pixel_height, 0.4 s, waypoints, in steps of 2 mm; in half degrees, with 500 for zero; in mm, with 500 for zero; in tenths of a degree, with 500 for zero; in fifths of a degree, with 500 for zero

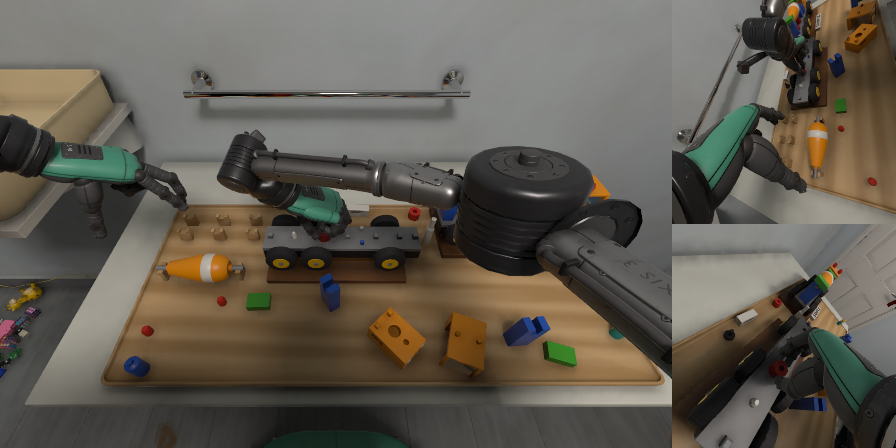R -24 457 364, 3 100 -2, 97 -3 25, 18, tips 11 31 124, 25 63 125, 6 64 124, -10 43 56, -22 42 51. L -302 351 309, -1 100 0, -85 -1 -53, 96, tips 15 12 123, 24 -106 124, 6 -106 125, -10 -40 70, -21 -39 64. Base. Head 0 43. Camera 1291, 0 77 64, 100 0 0

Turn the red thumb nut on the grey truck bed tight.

R323229417500501500498t500499500i500501500m500500500r500500500l500499501 L141215470t500501500i500500500m500499500r500500496l500500496 B500500500 E500500
